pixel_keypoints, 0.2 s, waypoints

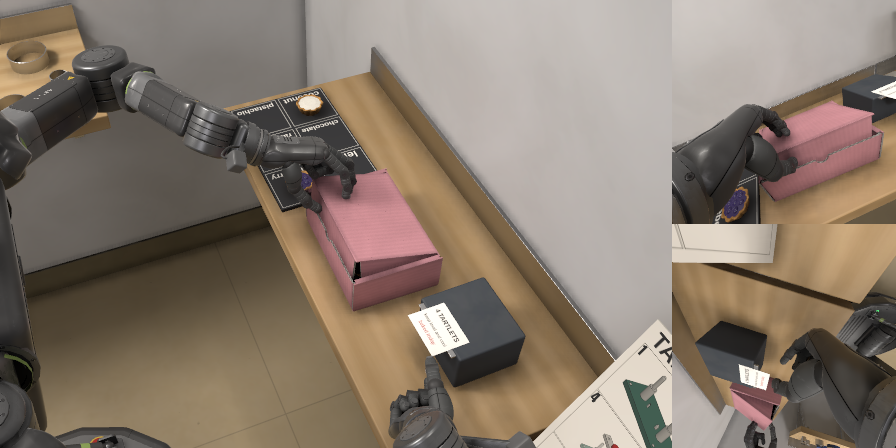R 129 208 1044, 4 -63 77, -1 77 63, 14, tips 15 26 124, 16 67 125, 7 44 74, -10 40 66, -22 39 59. L -10 -42 1240, 45 75 48, -87 50 4, 39, tips 15 -21 124, 23 -71 124, 7 -79 126, -10 -41 62, -21 -39 56. Base. Camera 985, 1 -68 -74

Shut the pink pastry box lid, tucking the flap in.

R598837500593711499591738502t500501500i500500500m499500500r500500500l501499499 L458375502481472501504452502t500494499i500500500m499508499r500500500l500500500 B500500500
